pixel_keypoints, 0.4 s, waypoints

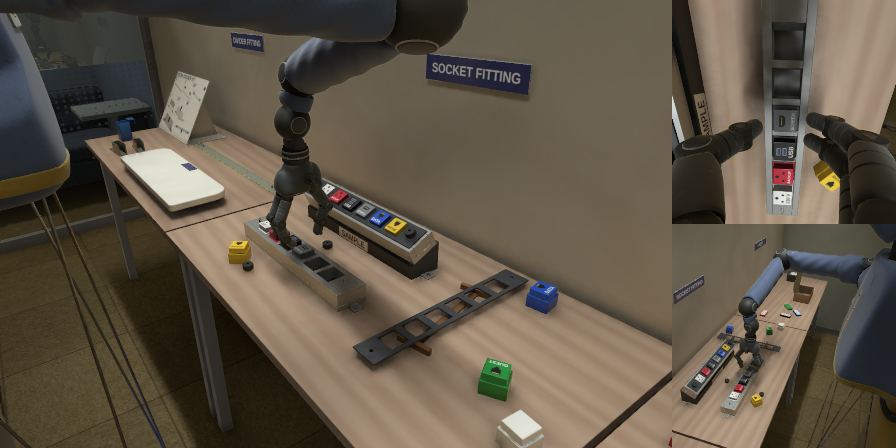R -77 19 1160, 5 89 46, -84 29 -46, 55, tips 0 -40 176, 15 38 178, -15 38 178. Base. Camera 1396, -4 -90 -43

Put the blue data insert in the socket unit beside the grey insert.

R473408438503462450472487464t500500500i500500500m500500500
